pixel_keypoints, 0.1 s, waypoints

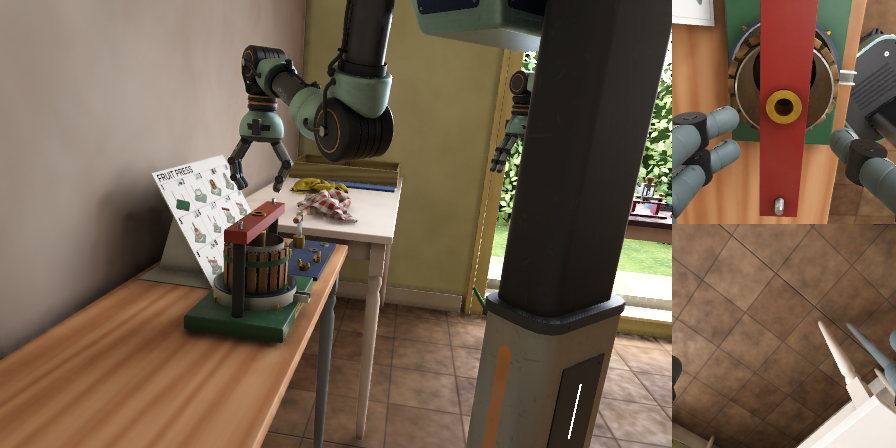R 518 -167 1444, -7 97 25, -83 8 -56, 126, tips 0 -75 146, 12 74 147, -12 74 147. L -158 -84 1023, -8 97 25, 98 11 -13, 56, tips 0 38 145, 12 -36 147, -12 -36 147. Base. Camera 1228, 7 -97 -25

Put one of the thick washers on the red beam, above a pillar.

R682351500690413500659414500 L426351499442441499405435500t500500500i500500500m500500500 B500500500
